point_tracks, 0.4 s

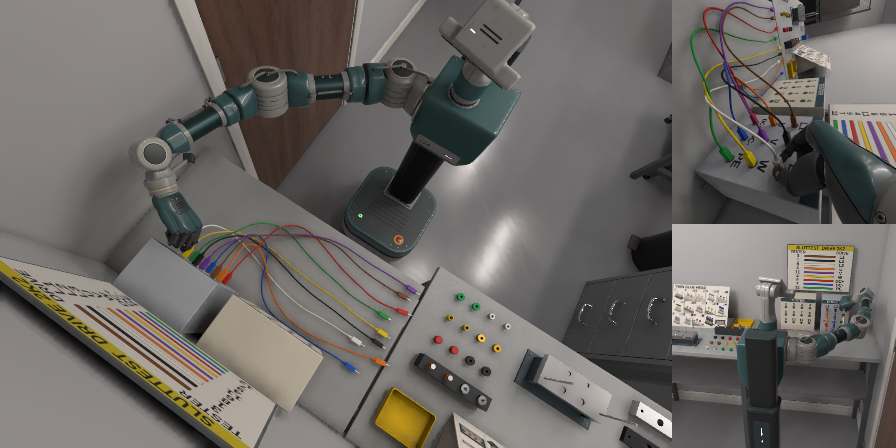R -372 51 825, -40 76 51, 85 52 -11, 0, tips 17 37 123, 16 58 124, 6 45 62, -10 43 56, -22 42 51. Base. Camera 1003, 6 -29 -95
0: (187.8, 204.7, 0.763)
1: (175.3, 242.2, 0.826)
2: (182.0, 246.6, 0.823)
3: (0.017, 0.037, 0.123)
4: (0.016, 0.058, 0.124)
5: (0.006, 0.045, 0.062)
6: (-0.010, 0.043, 0.056)
7: (-0.022, 0.042, 0.051)
base: (0.000, 0.000, 0.000)

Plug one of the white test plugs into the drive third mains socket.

0: (185.5, 207.0, 0.761)
1: (172.6, 244.5, 0.823)
2: (179.3, 249.0, 0.821)
3: (0.019, 0.064, 0.111)
4: (0.022, 0.031, 0.111)
5: (0.006, 0.044, 0.063)
7: (-0.022, 0.041, 0.051)
base: (0.000, 0.000, 0.001)
